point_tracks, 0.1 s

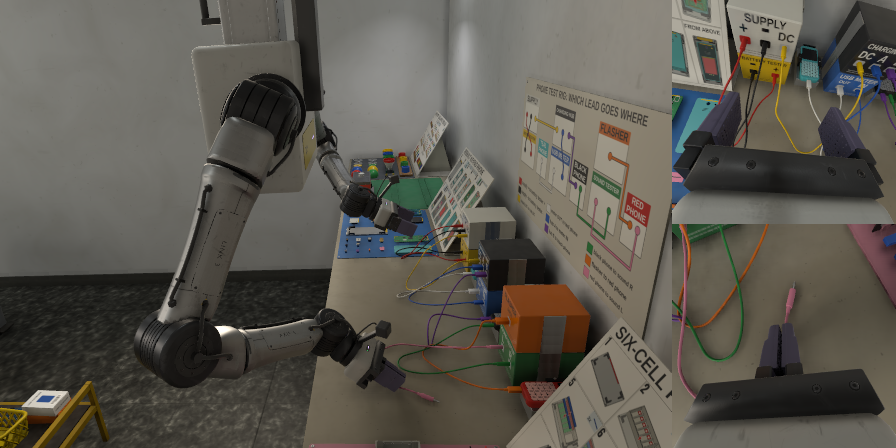R 121 318 950, 82 57 2, -24 37 -90, 2. L 215 -3 1360, 92 37 8, -7 37 -93, 94. Base. Camera 681, -6 -93 -37
0: (346.2, 346.1, 0.948)
1: (395.3, 375.8, 0.960)
2: (394.0, 383.1, 0.940)
10: (370.9, 206.6, 1.350)
11: (410.2, 229.6, 1.307)
12: (407.3, 215.1, 1.412)
base: (0.000, 0.000, 0.000)

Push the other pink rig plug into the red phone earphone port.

0: (330.4, 347.2, 0.950)
1: (379.5, 377.1, 0.961)
2: (378.0, 383.7, 0.943)
10: (370.8, 206.7, 1.350)
11: (410.3, 229.6, 1.307)
12: (407.3, 215.2, 1.412)
